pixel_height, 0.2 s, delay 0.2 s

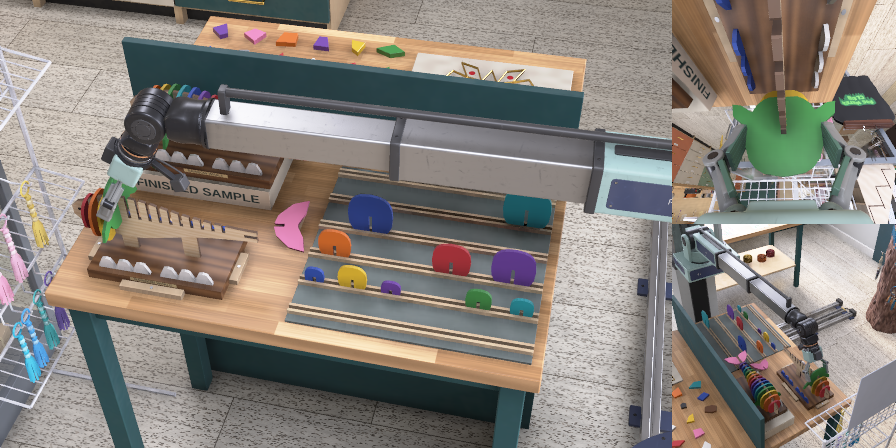R -441 1248 1344, -44 89 11, -25 0 -97, 87. Base. Camera 1384, -3 70 71, 100 4 0

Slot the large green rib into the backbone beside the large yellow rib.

R118211101500500499490 B500500500
